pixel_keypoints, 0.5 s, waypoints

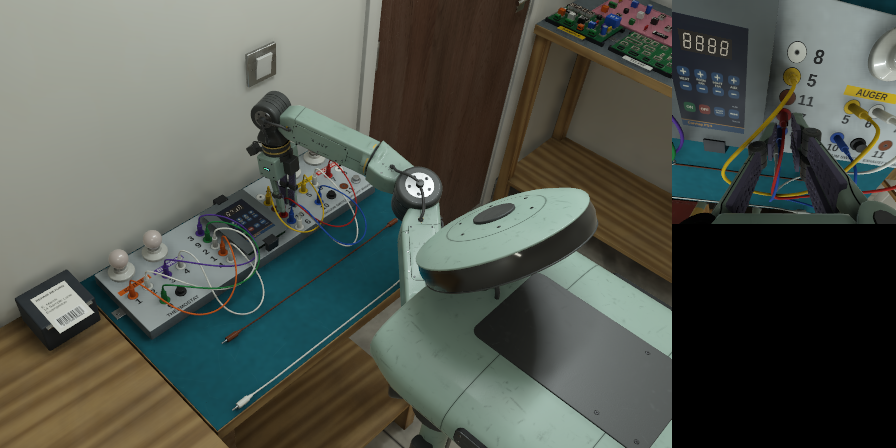R -121 -53 1721, 7 77 64, 57 -56 60, 18. Base. Camera 2112, 5 -71 -70

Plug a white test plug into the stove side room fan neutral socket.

R458377460457449462469438461 B500500500
